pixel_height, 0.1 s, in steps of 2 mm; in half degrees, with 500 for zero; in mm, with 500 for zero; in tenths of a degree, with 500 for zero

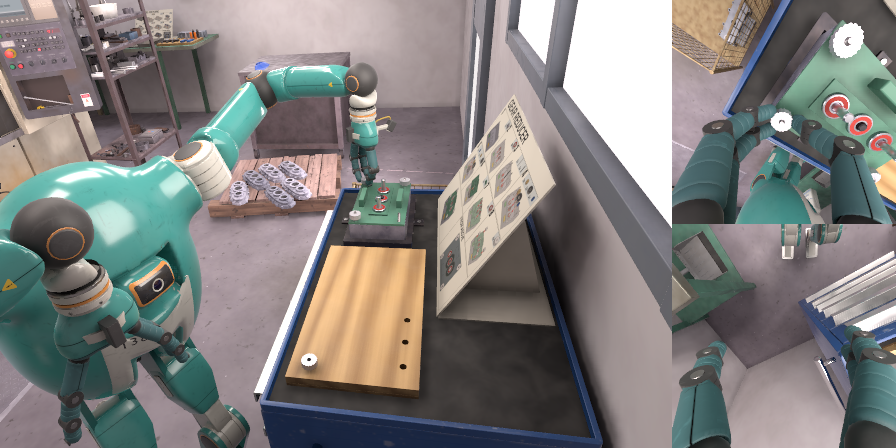R -303 460 388, 0 100 0, 59 0 80, 126, tips 0 -75 146, 12 74 147, -12 74 147. L 33 495 1011, 0 100 0, 37 0 -93, 15, tips 0 16 145, 12 -16 146, -12 -16 146. Base. Camera 1534, -4 52 85, 100 8 0

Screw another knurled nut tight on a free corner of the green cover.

R127386537 L365176520500555500485t500483493i500512496m500513496
